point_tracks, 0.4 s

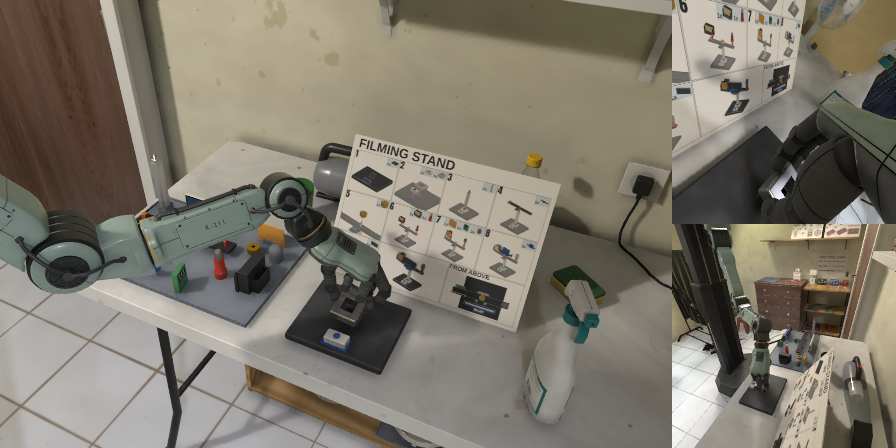R 33 136 1096, -2 79 62, 98 12 -13, 41, tips 19 22 148, 30 73 149, 7 91 151, -13 51 67. Camera 862, 2 -79 -62
0: (354.4, 246.5, 1.022)
1: (336.6, 292.1, 1.100)
2: (367.9, 296.5, 1.092)
3: (0.019, 0.022, 0.148)
4: (0.030, 0.073, 0.149)
5: (0.007, 0.091, 0.151)
6: (-0.013, 0.051, 0.067)

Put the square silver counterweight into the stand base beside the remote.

0: (354.8, 249.4, 1.033)
1: (340.7, 295.3, 1.109)
2: (364.4, 297.7, 1.105)
3: (0.020, 0.046, 0.143)
4: (0.030, 0.071, 0.148)
5: (0.008, 0.071, 0.144)
